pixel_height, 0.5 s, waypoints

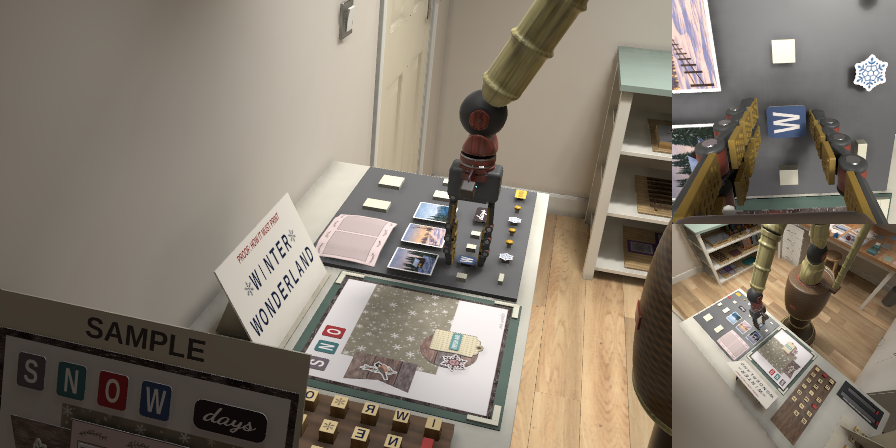R 274 695 1262, 1 100 0, 95 -1 -30, 45. Base. Camera 729, 2 45 89, 100 -4 0

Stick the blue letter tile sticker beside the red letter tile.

R466252034500500500486 B500500500
